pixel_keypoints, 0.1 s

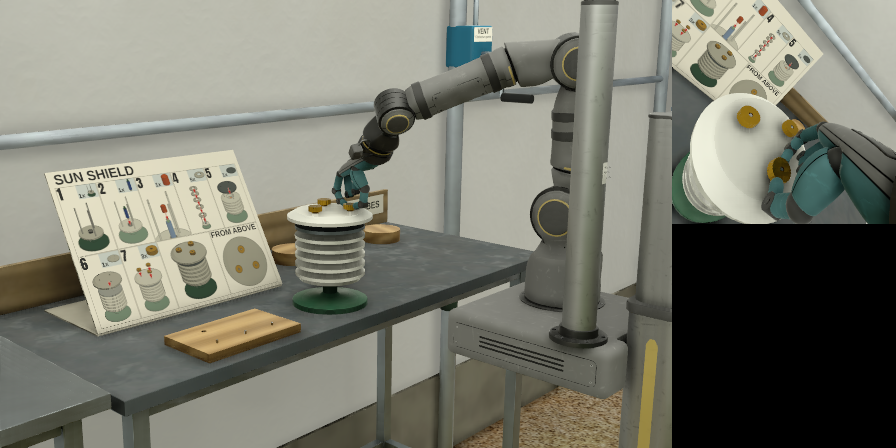R 29 -28 1618, 0 98 22, -58 -18 79, 11, tips 14 23 91, 17 55 92, 6 38 53. Base. Camera 1355, 0 -98 -22

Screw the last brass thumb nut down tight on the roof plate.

R515381499516478501513475497t503514493i500485492m500500500 B500500500
